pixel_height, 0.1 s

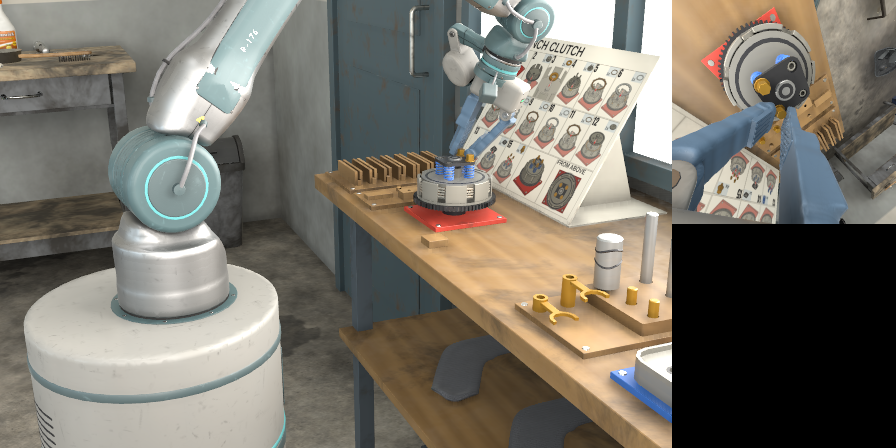R 202 333 1406, -35 91 23, -79 -42 45, 12. Base. Camera 437, -1 31 95, 100 3 0

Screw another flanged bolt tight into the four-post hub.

R459146106500500500511 B500500500
